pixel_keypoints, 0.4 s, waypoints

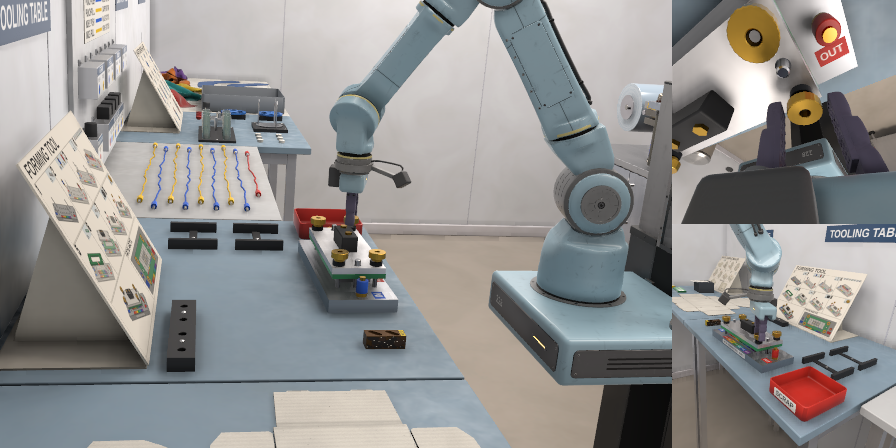R 26 -11 1466, -6 96 27, 12 -27 96, 35. Base. Camera 480, 7 -96 -27

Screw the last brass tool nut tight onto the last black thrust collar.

R526394503532495509511484498 B500499500
